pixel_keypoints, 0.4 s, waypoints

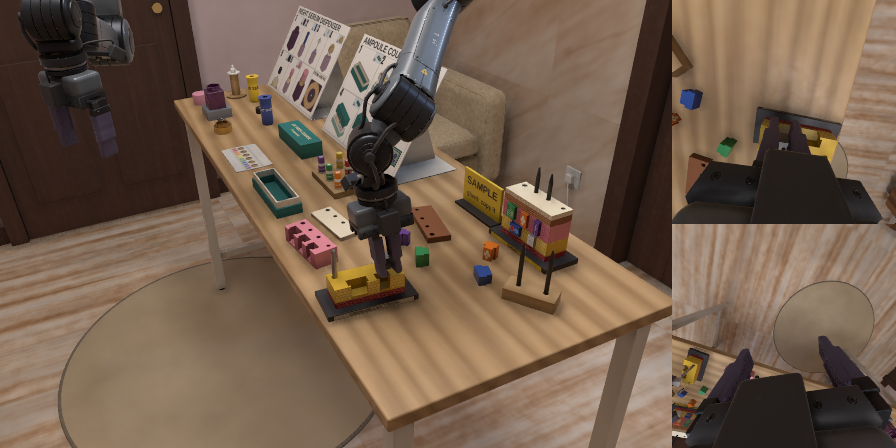R -420 -137 994, 5 86 51, -84 -24 48, 94. L 88 71 988, 17 89 41, -94 28 -21, 17. Base. Camera 1481, -5 -86 -51

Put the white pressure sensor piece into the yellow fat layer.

R233274500 L541471505543571505559563503 B500500500
